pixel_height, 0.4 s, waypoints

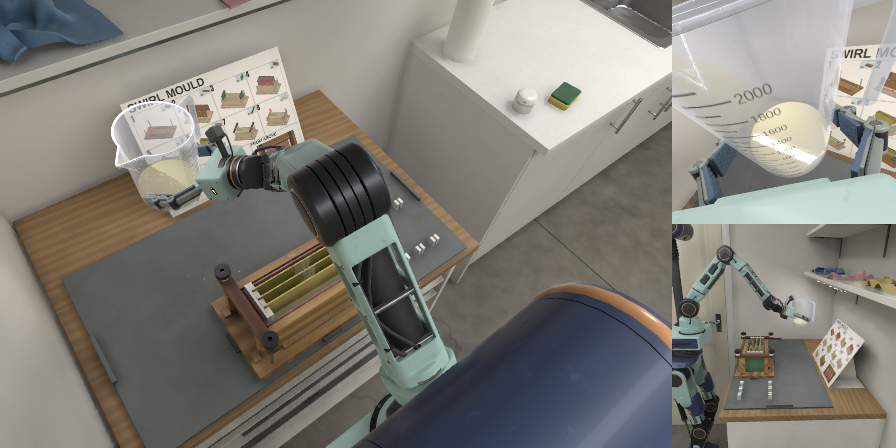R -285 790 660, -85 44 29, 32 1 95, 128. Base. Camera 1052, 6 82 57, 100 -8 0

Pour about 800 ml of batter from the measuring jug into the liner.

R116179262500524500492 B500500500
